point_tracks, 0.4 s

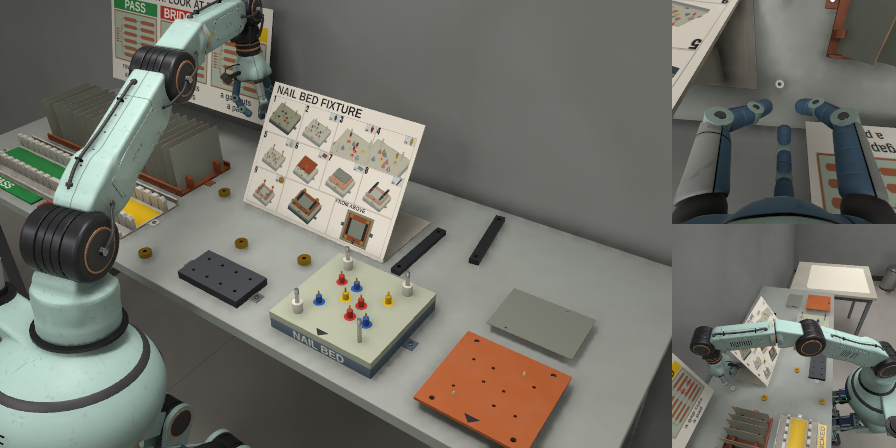R -197 -286 1650, 8 84 53, -43 -45 78, 31, tips 0 -24 146, 20 12 147, -20 12 146. Base. Camera 853, -4 -83 -56
0: (249.8, 63.6, 1.586)
1: (260.4, 113.0, 1.630)
2: (253.6, 106.6, 1.670)
3: (0.000, -0.024, 0.146)
4: (0.020, 0.012, 0.147)
5: (-0.020, 0.012, 0.146)
base: (0.000, 0.000, 0.000)

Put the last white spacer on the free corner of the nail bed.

0: (259.6, 97.3, 1.643)
1: (270.3, 144.2, 1.685)
2: (263.5, 137.6, 1.726)
3: (0.000, -0.025, 0.147)
4: (0.021, 0.012, 0.146)
